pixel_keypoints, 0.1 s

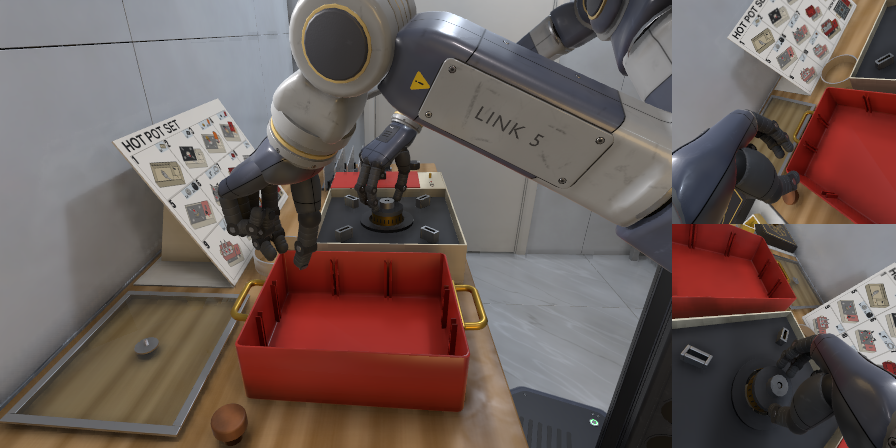R 95 -47 760, 5 90 44, -86 26 -45, 43, tips 12 18 124, 25 79 125, 5 74 125, -9 40 60, -21 39 54. L -52 28 426, 5 90 43, 75 25 -62, 24, tips 15 -27 124, 24 -66 125, 7 -66 125, -10 -40 66, -21 -39 60. Base. Camera 399, -5 -90 -43

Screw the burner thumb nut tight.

R549366498563454500534467496t502500501i498498501m502502501r499500503l500500503 L438371500466548496435529503t500500500i500501500r500500500l500500500 B500500500
